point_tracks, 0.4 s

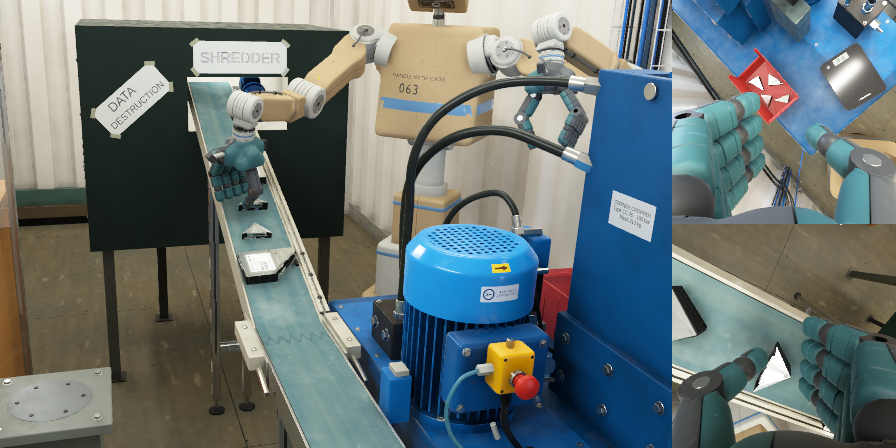R -266 -81 2029, -12 83 54, -66 -47 58, 40, tips 0 -34 180, 43 32 184, 14 32 184, -14 32 184, -43 32 184. L 513 -206 1752, -4 100 -7, -89 0 46, 53, tips 0 41 180, 43 -38 184, 14 -38 184, -14 -38 184, -43 -38 184. Camera 742, 3 -96 -29
0: (241.3, 155.7, 1.964)
1: (245.4, 198.8, 2.011)
2: (232.7, 189.1, 2.046)
3: (0.000, -0.034, 0.180)
4: (0.043, 0.032, 0.184)
5: (0.014, 0.032, 0.184)
6: (-0.014, 0.032, 0.184)
7: (-0.043, 0.032, 0.184)
10: (549.9, 87.9, 1.761)
11: (533.7, 137.9, 1.769)
12: (564.7, 136.2, 1.735)
13: (0.000, 0.041, 0.180)
14: (0.043, -0.038, 0.184)
15: (0.014, -0.038, 0.184)
16: (-0.014, -0.038, 0.184)
17: (-0.043, -0.038, 0.184)

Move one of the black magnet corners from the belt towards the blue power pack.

0: (241.0, 159.1, 1.970)
1: (245.3, 202.1, 2.017)
2: (232.4, 192.2, 2.052)
3: (0.000, -0.035, 0.180)
4: (0.043, 0.032, 0.183)
5: (0.014, 0.032, 0.183)
6: (-0.014, 0.032, 0.183)
7: (-0.043, 0.032, 0.183)
10: (549.8, 87.9, 1.761)
11: (533.7, 138.0, 1.769)
12: (564.6, 136.3, 1.735)
13: (0.000, 0.040, 0.180)
